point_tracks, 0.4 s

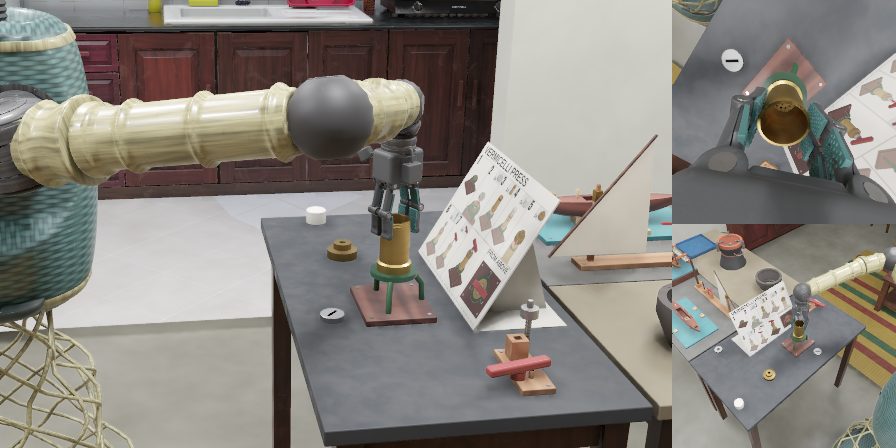R 111 1 1826, -2 94 35, 79 -20 58, 53. Camera 791, 2 -94 -34
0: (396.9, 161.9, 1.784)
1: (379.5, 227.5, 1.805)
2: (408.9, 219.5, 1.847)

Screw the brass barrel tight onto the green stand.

0: (397.4, 161.7, 1.784)
1: (377.7, 222.1, 1.829)
2: (411.1, 224.7, 1.821)
